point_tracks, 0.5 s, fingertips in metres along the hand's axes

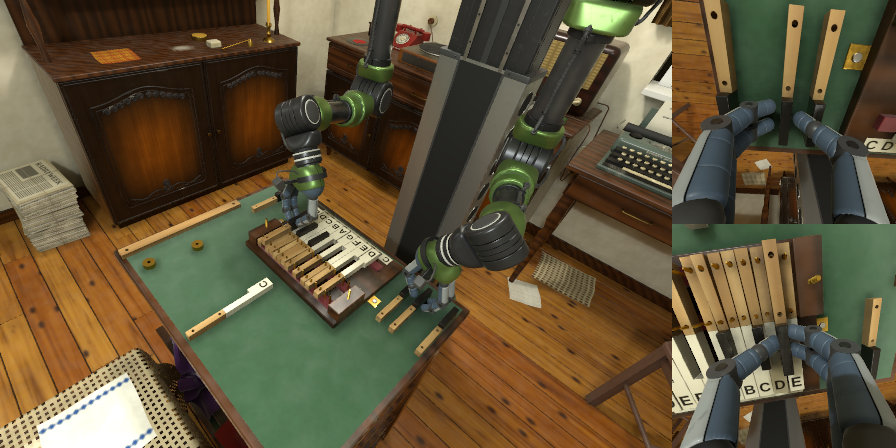R -93 -15 833, -27 74 61, -65 -61 45, 7, tips 0 -12 144, 12 11 146, -12 12 146. L 182 155 741, -11 74 66, -70 -53 48, 19, tips 0 19 145, 12 -17 147, -12 -18 146. Base. Camera 1397, 11 -74 -66
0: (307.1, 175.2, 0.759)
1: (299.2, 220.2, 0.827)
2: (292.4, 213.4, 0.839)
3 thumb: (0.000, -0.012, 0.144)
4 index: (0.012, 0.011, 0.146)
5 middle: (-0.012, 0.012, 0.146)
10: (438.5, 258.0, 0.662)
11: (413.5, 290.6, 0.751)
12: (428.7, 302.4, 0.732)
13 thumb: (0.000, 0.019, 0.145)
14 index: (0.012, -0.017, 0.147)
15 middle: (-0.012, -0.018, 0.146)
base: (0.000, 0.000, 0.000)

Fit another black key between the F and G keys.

0: (307.2, 174.7, 0.757)
1: (300.4, 221.0, 0.823)
2: (291.2, 211.8, 0.839)
3 thumb: (0.000, -0.017, 0.144)
4 index: (0.012, 0.015, 0.146)
5 middle: (-0.012, 0.017, 0.146)
10: (438.4, 258.9, 0.663)
11: (416.2, 293.5, 0.748)
12: (425.8, 301.0, 0.736)
13 thumb: (0.000, 0.013, 0.145)
14 index: (0.012, -0.009, 0.147)
15 middle: (-0.012, -0.011, 0.146)
